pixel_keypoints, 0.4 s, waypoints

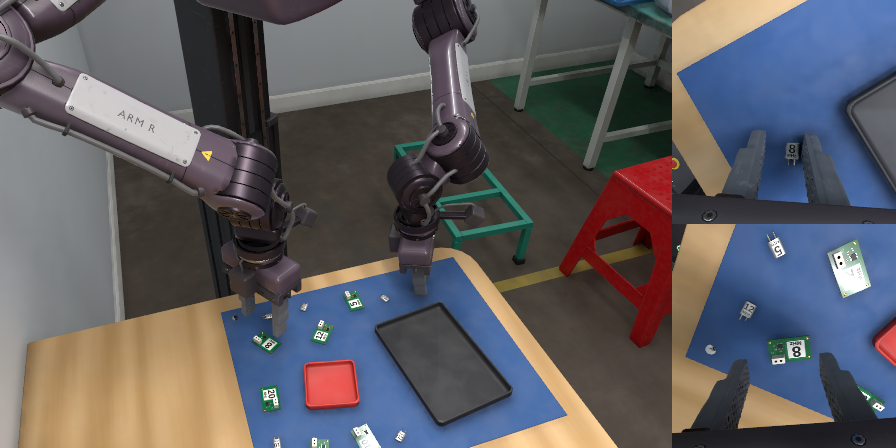R -108 139 877, -3 80 60, 78 40 -49, 54. L 144 94 990, 15 74 66, -23 67 -70, 28. Base. Camera 715, 0 -78 -63

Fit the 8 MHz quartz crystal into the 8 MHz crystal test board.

R424545500 L583506496583598499586571496 B500500500
